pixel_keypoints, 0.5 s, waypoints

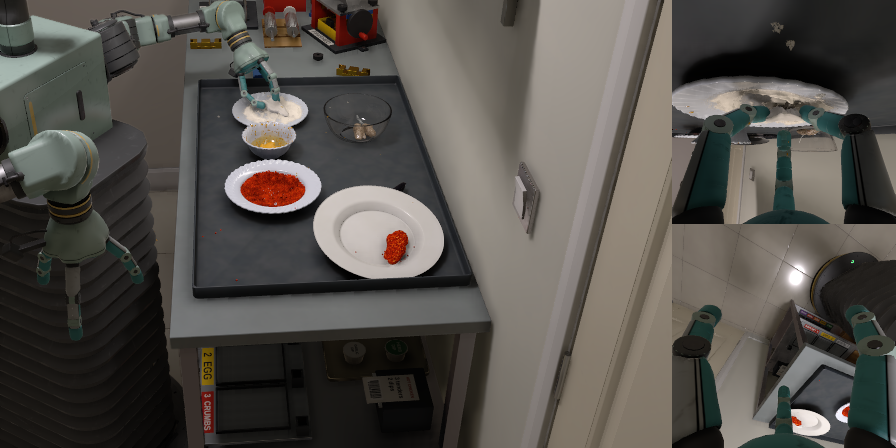R -377 105 1332, -3 81 59, -6 -59 81, 142, tips 0 -82 147, 71 41 147, -71 41 147. L -166 -320 2258, 48 88 2, 34 -21 92, 33, tips 0 29 147, 23 -14 147, -16 -9 147. Base. Camera 1108, 3 -81 -59

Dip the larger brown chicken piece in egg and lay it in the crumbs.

R240507500241657500259552500t500499500 L412249500440310503428313496t500506500i507497500m487493500 B500500500
